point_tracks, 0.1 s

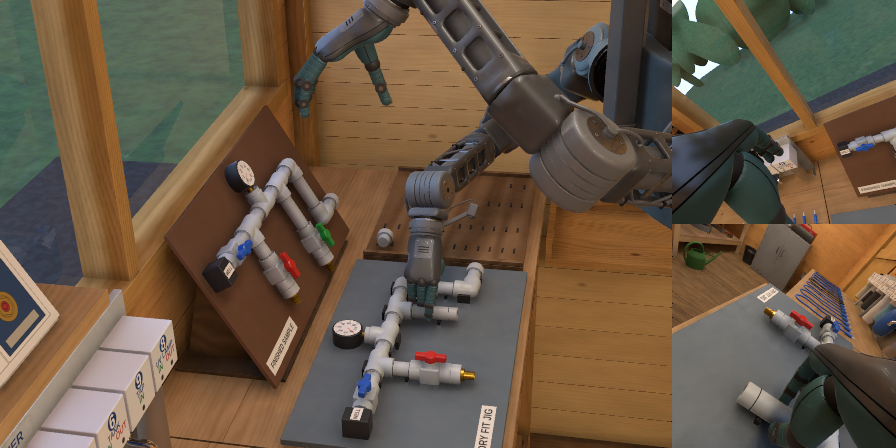R 175 158 1947, 5 88 47, -23 47 -85, 10, tips 15 30 124, 16 64 125, 6 45 62, -10 43 56. L 13 -176 1494, 5 88 47, 99 -9 6, 96, tips 15 12 123, 21 -106 124, 4 -106 125, -13 -107 122. Base. Camera 1107, -5 -88 -47
0: (428.7, 252.2, 1.890)
1: (430.5, 303.8, 1.960)
2: (428.0, 312.4, 1.934)
3: (0.015, 0.030, 0.124)
4: (0.016, 0.064, 0.125)
5: (0.006, 0.045, 0.062)
6: (-0.010, 0.043, 0.056)
10: (339.9, 18.1, 1.437)
11: (384.3, 96.4, 1.497)
12: (303.5, 103.2, 1.490)
13: (0.015, 0.012, 0.123)
14: (0.021, -0.106, 0.124)
15: (0.004, -0.106, 0.125)
16: (-0.013, -0.107, 0.122)
base: (0.000, 0.000, 0.000)

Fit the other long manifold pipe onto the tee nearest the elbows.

0: (427.4, 252.2, 1.891)
1: (428.8, 305.2, 1.956)
2: (427.1, 311.0, 1.939)
3: (0.017, 0.044, 0.120)
4: (0.018, 0.052, 0.121)
5: (0.006, 0.045, 0.063)
10: (340.1, 18.1, 1.437)
11: (384.4, 96.4, 1.497)
12: (303.7, 103.1, 1.490)
